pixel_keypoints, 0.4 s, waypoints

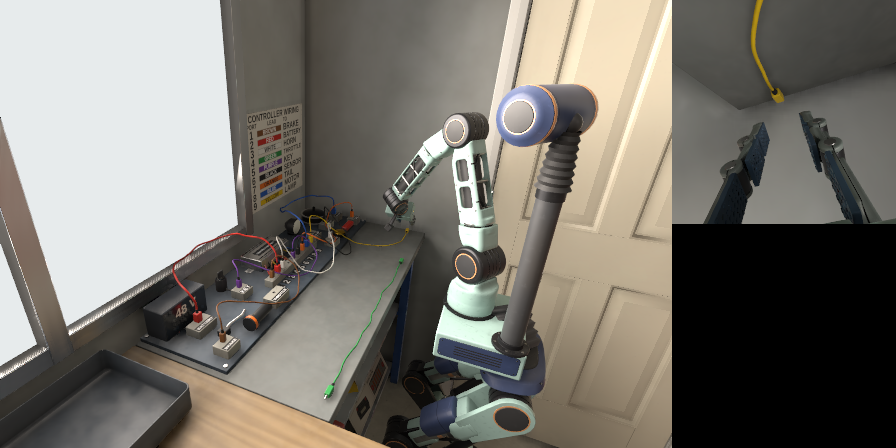R 282 -17 1550, 29 24 93, -91 -22 34, 40. Base. Camera 678, 3 -91 -40

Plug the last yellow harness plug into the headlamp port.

R564487508575499509561495508 B499500500
